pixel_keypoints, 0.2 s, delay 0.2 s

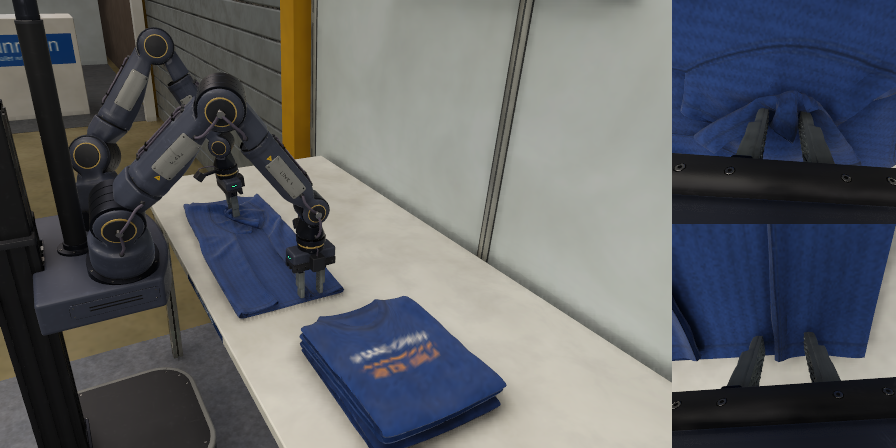R -63 161 1284, -3 90 44, 88 -19 44, 40. L -321 -42 1644, 7 87 49, -48 -40 78, 30. Base. Camera 733, 3 -90 -44

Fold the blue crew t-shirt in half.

R465536492454605492476596492 L384430490387478489392488489
